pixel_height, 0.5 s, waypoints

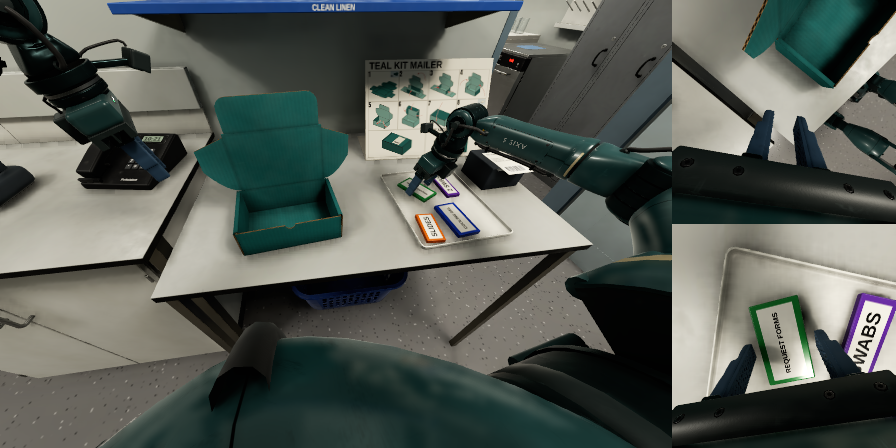R 242 391 530, -16 96 22, 80 0 60, 72. L -310 213 339, 16 98 13, 62 0 -79, 25. Base. Head -17 46. Camera 415, 0 72 69, 100 0 0

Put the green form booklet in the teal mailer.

R418186018500500500497 L156168202 E501499
